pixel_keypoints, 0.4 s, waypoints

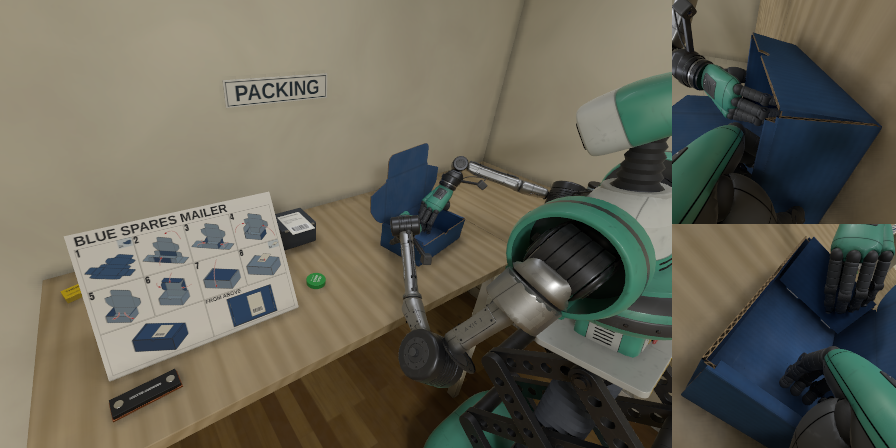R 342 5 1230, -2 79 61, -74 40 -55, 68, tips 15 4 125, 21 87 125, 4 87 125, -12 83 121, -27 83 111. L 193 47 1103, -36 37 86, -77 40 -49, 18, tips 15 -26 123, 21 -61 126, 4 -58 126, -12 -54 122, -27 -53 110. Base. Camera 1456, 3 -85 -52

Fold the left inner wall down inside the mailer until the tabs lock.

R602462505604496507588513504t500501500i500502500m500499500r500500500l500502498 L578501501555524505560520497t502481494i499517495m500509496r501504498l500500500 B500500500
